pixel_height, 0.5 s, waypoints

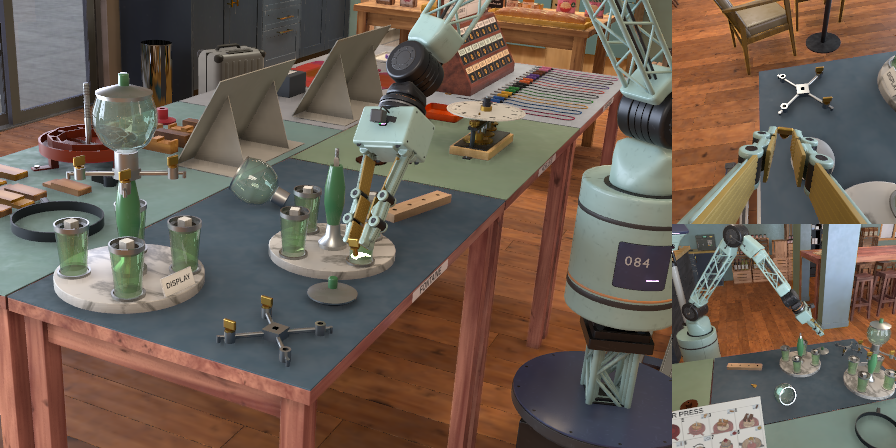R 75 600 1521, -27 78 -57, -77 18 62, 23. Camera 738, 2 36 93, 100 -5 0

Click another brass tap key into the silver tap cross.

R334280086507485519495
